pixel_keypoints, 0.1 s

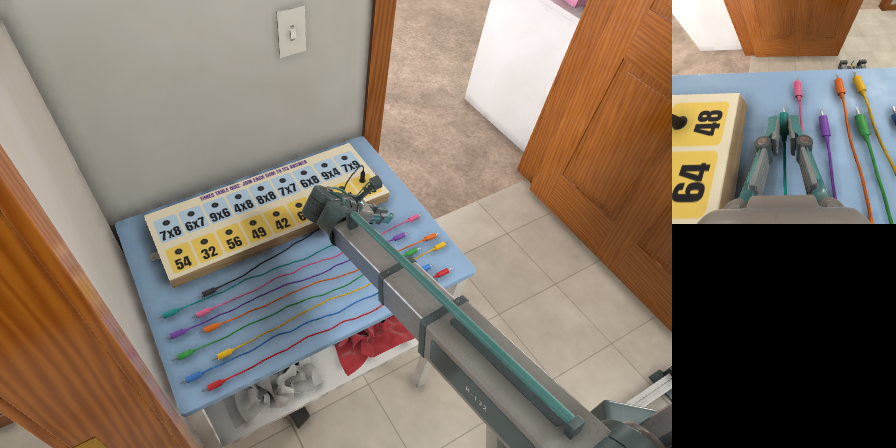R 124 -22 1300, 69 9 72, 48 69 -54, 11. Base. Camera 1030, 2 -63 -78

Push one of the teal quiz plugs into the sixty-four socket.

R522453471545466477549473482 B500500500
